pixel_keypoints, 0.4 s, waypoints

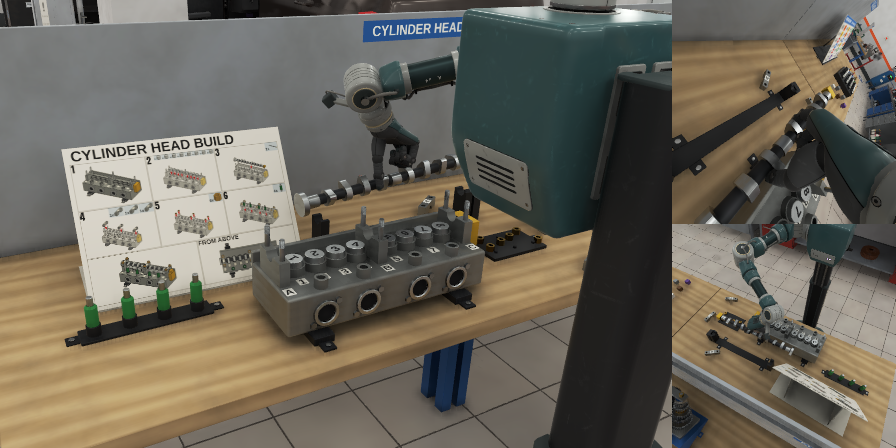R 114 -93 1330, 4 96 29, 66 -24 71, 48, tips 17 13 126, 16 107 119, 6 45 63, -10 42 56, -22 41 51. Base. Camera 640, 3 -91 -42

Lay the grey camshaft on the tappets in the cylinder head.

R539315362532420368549411364t505552482i506422485m500500500r500499500l501500500
